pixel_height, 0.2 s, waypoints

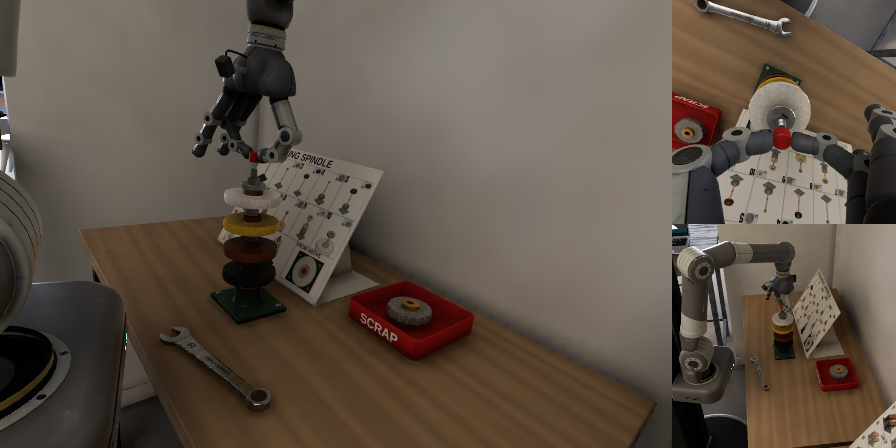R -130 96 671, -6 100 3, -88 -7 48, 16, tips 0 -23 157, 30 99 175, 0 16 159, -30 99 175. Camera 374, 3 28 96, 99 -11 0

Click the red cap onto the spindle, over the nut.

R253163269500500500484t500508497i500500499m500488495r500500500
